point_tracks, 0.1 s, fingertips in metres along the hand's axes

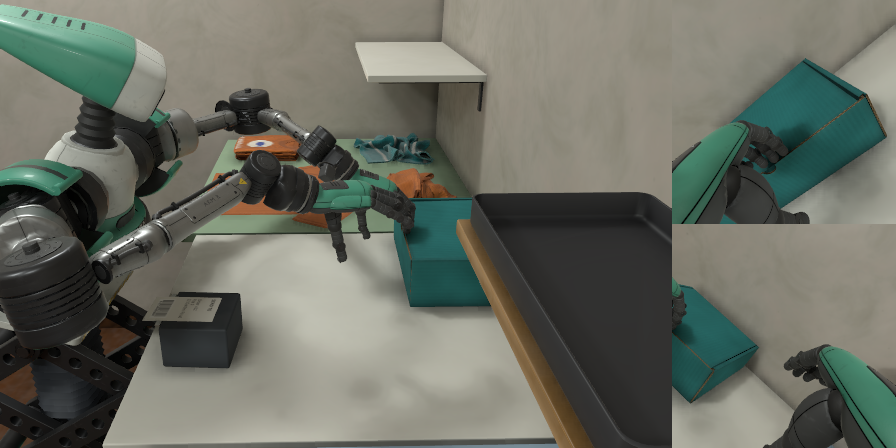R 57 19 1006, 44 75 49, 85 -53 5, 96, tips 15 -10 124, 21 104 125, 4 104 126, -13 105 122, -28 102 104. L 102 12 1277, 19 90 39, -98 17 10, 66, tips 15 -6 124, 21 -88 126, 5 -87 125, -12 -88 122, -28 -88 110. Base. Camera 1418, 0 -92 -40
0: (337.2, 175.9, 0.948)
1: (339.8, 254.2, 1.003)
2: (400.6, 215.7, 1.009)
3 thumb: (0.015, -0.010, 0.124)
4 index: (0.021, 0.104, 0.125)
5 middle: (0.004, 0.104, 0.126)
6 ring: (-0.013, 0.105, 0.122)
7 little: (-0.028, 0.102, 0.104)
10: (375.2, 173.8, 1.230)
11: (364.3, 232.3, 1.281)
12: (406.2, 225.2, 1.272)
13 thumb: (0.015, -0.006, 0.124)
14 index: (0.021, -0.088, 0.126)
15 middle: (0.005, -0.087, 0.125)
16 ring: (-0.012, -0.088, 0.122)
17 little: (-0.028, -0.088, 0.110)
base: (0.000, 0.000, 0.000)

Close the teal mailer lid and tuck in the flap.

3 thumb: (0.015, -0.011, 0.124)
4 index: (0.021, 0.104, 0.124)
7 little: (-0.028, 0.103, 0.104)
10: (370.9, 174.6, 1.230)
11: (360.1, 233.0, 1.281)
12: (401.6, 226.1, 1.272)
14 index: (0.021, -0.086, 0.126)
15 middle: (0.005, -0.086, 0.126)
17 little: (-0.028, -0.089, 0.109)
